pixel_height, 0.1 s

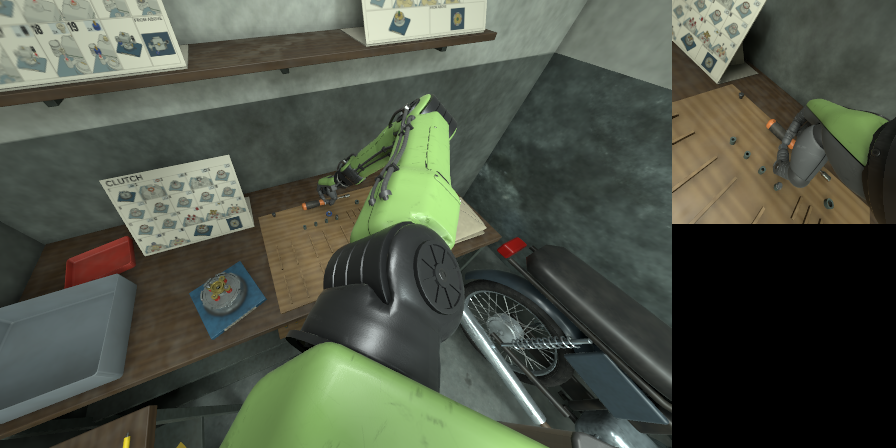R -41 636 605, -10 99 -10, -64 1 77, 2, tips 18 34 106, 19 56 108, 7 45 63, -10 43 56. Base. Head -66 52. Camera 770, 0 79 61, 100 0 0

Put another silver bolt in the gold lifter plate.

R325201136500500500499t500503498i501495498m500500500r500500500 B508500499
